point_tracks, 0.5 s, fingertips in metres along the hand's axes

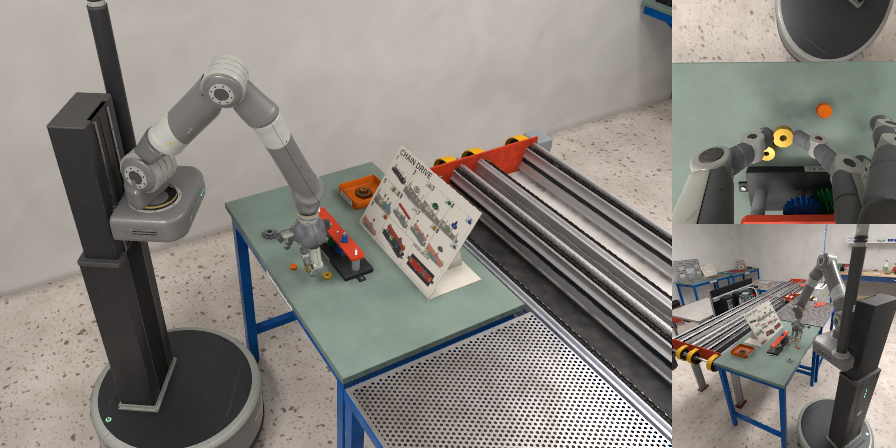R -79 124 2003, 0 80 60, -41 -55 73, 22, tips 0 -25 175, 30 112 167, 0 21 177, -30 108 170. Base. Camera 1352, 0 -80 -60
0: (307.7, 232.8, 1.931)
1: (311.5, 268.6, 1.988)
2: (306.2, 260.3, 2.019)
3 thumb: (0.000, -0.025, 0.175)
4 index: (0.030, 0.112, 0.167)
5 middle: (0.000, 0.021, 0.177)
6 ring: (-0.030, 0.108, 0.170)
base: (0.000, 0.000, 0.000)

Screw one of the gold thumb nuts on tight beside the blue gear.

0: (335.1, 212.9, 1.905)
1: (339.2, 247.1, 1.971)
2: (331.1, 244.2, 1.982)
3 thumb: (0.000, -0.010, 0.171)
4 index: (0.030, 0.096, 0.175)
5 middle: (0.000, 0.000, 0.169)
6 ring: (-0.030, 0.107, 0.170)
